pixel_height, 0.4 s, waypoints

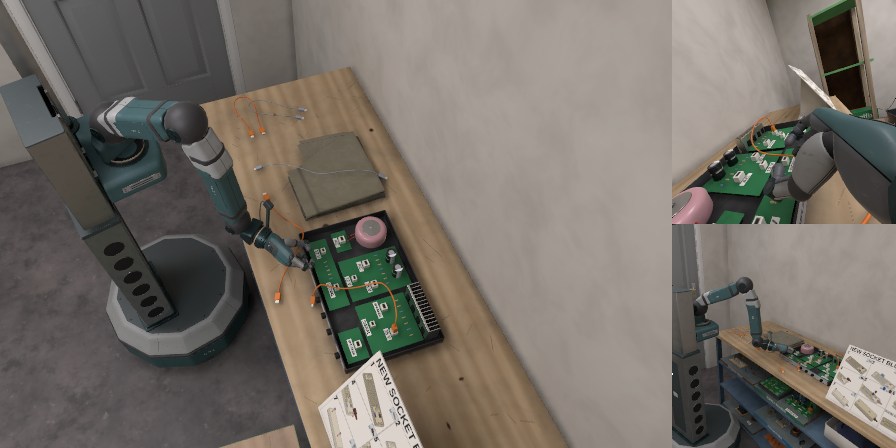R -61 1319 765, 90 42 10, 21 -21 -96, 20, tips 17 23 106, 17 71 108, 6 44 75. Base. Camera 1410, 0 83 55, 100 0 0

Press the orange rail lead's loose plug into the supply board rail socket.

R298273055500511499501t499500500i500501500m500500499 B500500500
